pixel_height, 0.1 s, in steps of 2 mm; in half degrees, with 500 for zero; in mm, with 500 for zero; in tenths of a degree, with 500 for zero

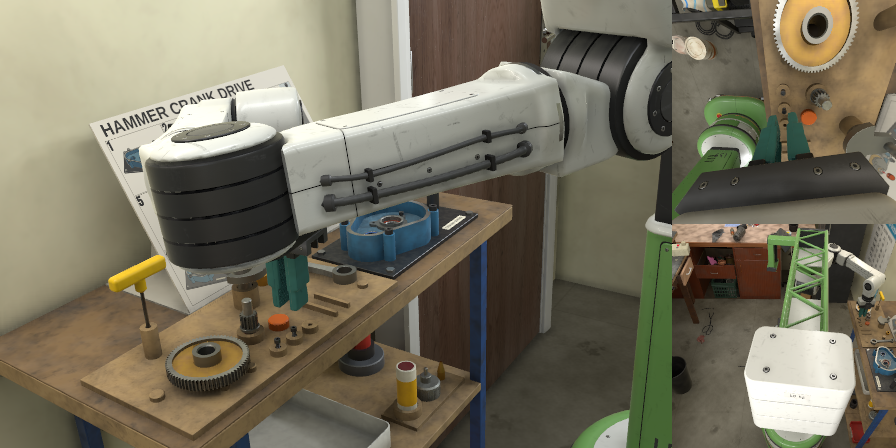R -88 440 832, 0 100 0, -87 0 49, 14. Base. Camera 1376, -3 38 92, 100 7 0

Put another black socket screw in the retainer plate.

R289297466500500500508 B500500500
